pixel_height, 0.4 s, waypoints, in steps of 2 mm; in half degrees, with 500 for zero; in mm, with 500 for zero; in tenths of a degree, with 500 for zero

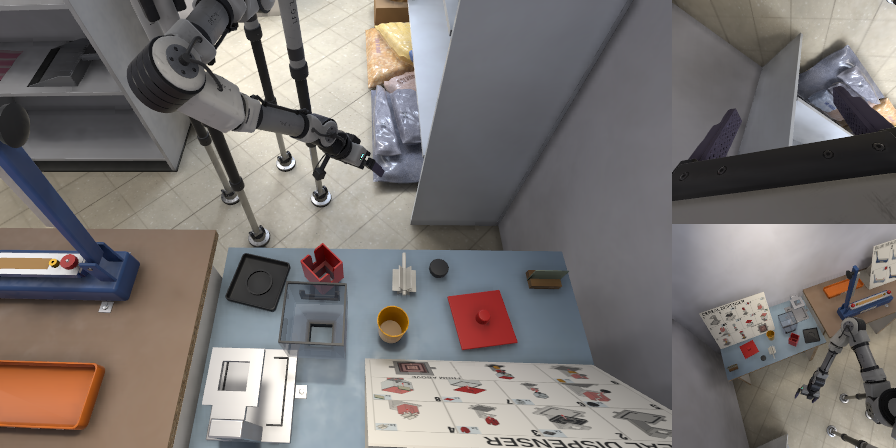R 32 846 691, 45 86 24, -77 23 60, 110. Base. Camera 1525, -4 86 51, 100 5 0

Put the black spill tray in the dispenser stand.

R346183342459493526457 B500500500
